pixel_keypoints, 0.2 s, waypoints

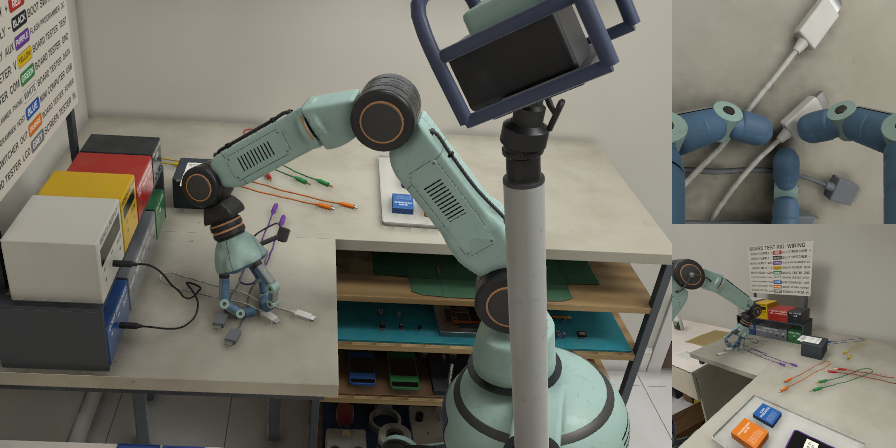R -133 159 1349, 36 92 15, -21 24 -95, 19, tips 0 -17 131, 16 9 133, -14 10 132. Base. Camera 1683, 6 -86 -51

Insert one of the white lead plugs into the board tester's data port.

R401544502430627503423639499t500498501i500500500m498498501 B500500500
